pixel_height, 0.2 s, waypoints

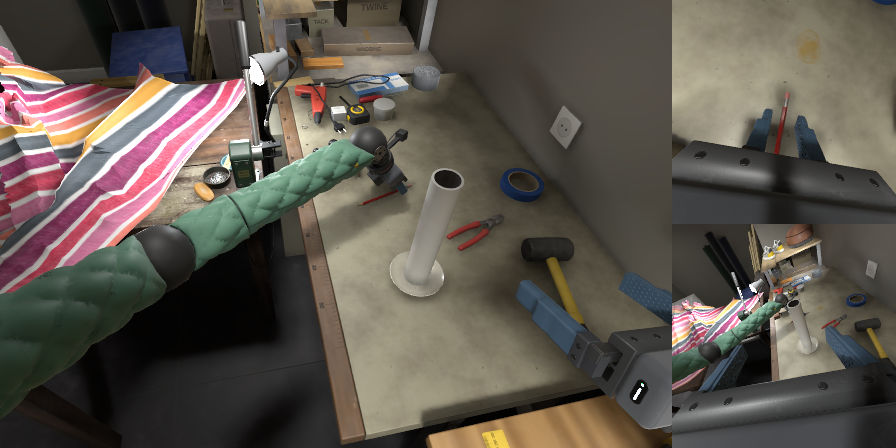R 243 314 192, -21 37 90, 98 13 17, 110. L 191 735 777, 49 83 26, 47 0 -88, 33. Camera 761, 2 76 65, 100 -3 0

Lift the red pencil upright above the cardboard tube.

R584291446500500500500 L397186017
